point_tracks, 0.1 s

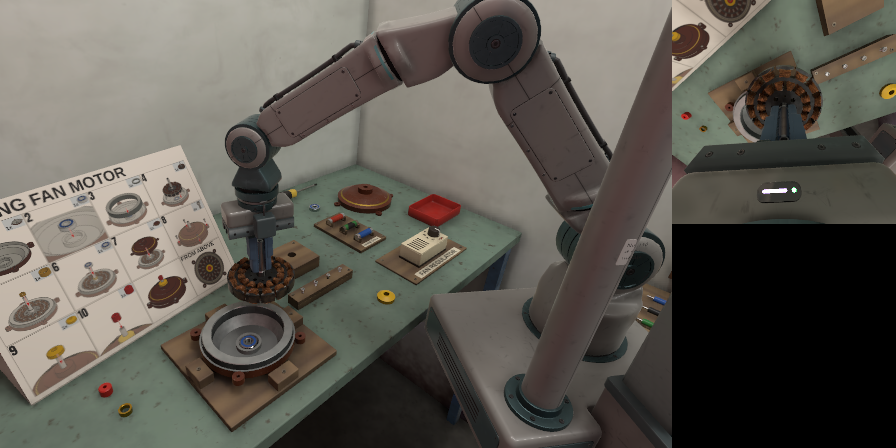R -133 69 761, -4 87 50, 90 -18 40, 12. Camera 590, 5 -86 -51
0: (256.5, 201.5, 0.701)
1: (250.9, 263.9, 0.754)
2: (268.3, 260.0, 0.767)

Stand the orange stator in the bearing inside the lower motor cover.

0: (245.5, 217.8, 0.658)
1: (243.7, 281.9, 0.714)
2: (255.5, 279.1, 0.722)
